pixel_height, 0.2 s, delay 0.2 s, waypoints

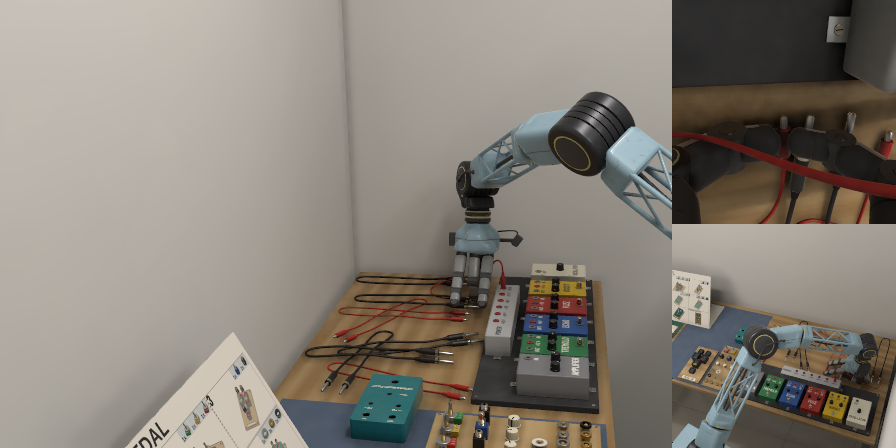R 289 716 1857, -5 98 -18, -29 -19 -94, 4, tips 0 -15 158, 30 124 157, 0 12 160, -30 125 157. Base. Camera 722, -1 27 96, 100 5 0

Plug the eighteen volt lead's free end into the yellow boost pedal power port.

R475297007500500500497t500504500i500500500m500500500r500499500 B499500500
